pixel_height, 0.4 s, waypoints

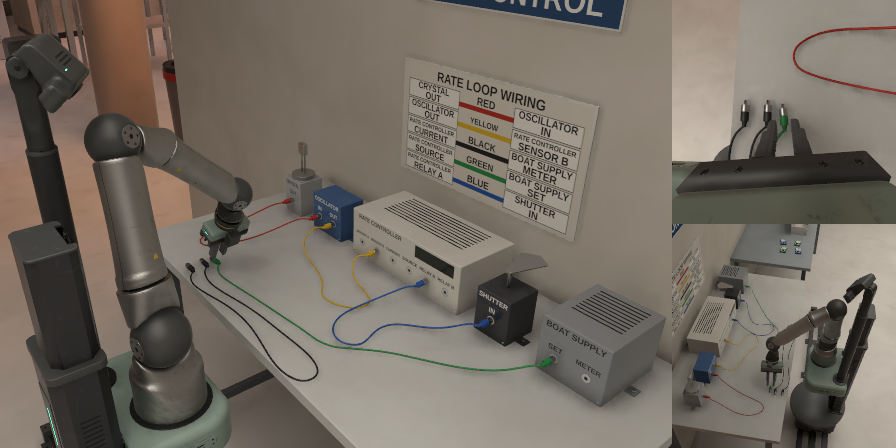R -306 804 1417, -32 88 35, 74 0 67, 20. Base. Camera 846, 0 46 89, 100 0 0

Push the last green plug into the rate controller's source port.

R215256019500502500500 B500500500
